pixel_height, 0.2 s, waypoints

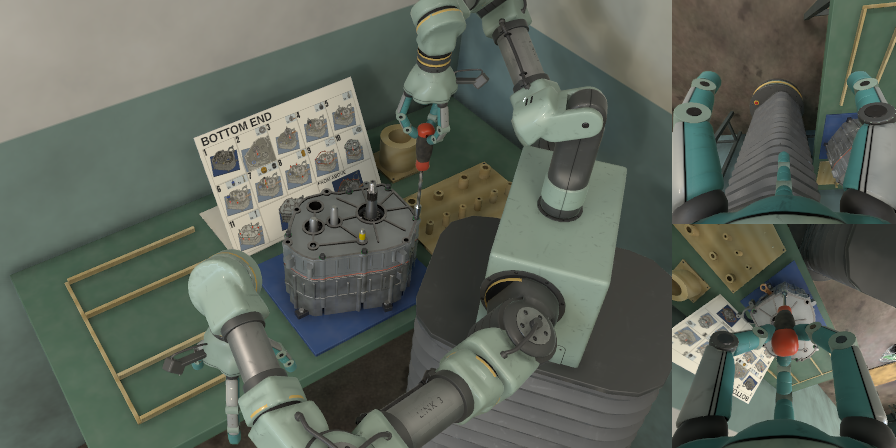R 173 890 1149, 0 100 0, -50 0 -87, 21, tips 0 -19 146, 17 10 145, -16 9 145. L -140 983 647, 0 100 1, -85 0 52, 142, tips 0 82 146, 71 -41 147, -71 -41 147. Base. Camera 1295, 0 70 71, 100 0 0

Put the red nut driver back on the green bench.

R428113421500515500485t500503499i496498499m502499499 L240386312t500500500i500500500m500500500 B500500500
